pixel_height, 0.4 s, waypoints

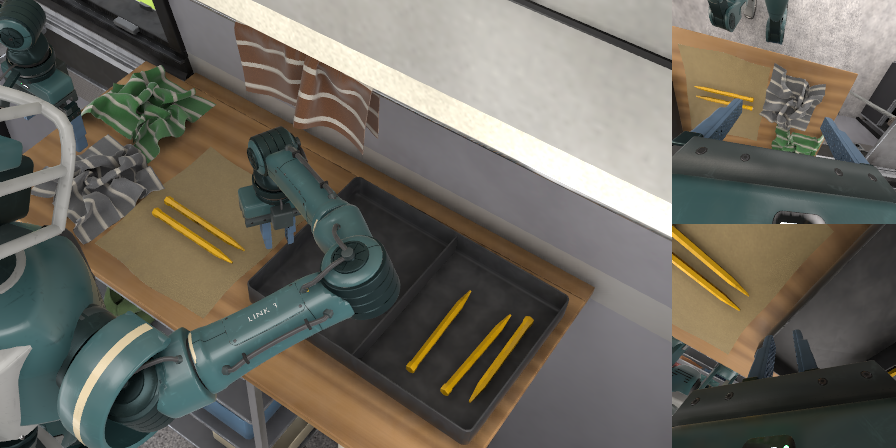R -93 1196 944, -1 100 1, 95 0 31, 26. L -451 1047 1052, 0 100 0, -80 0 60, 110. Base. Camera 1290, 0 78 63, 100 0 0

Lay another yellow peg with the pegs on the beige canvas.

R355267095500551499500 L053126244 B500500500
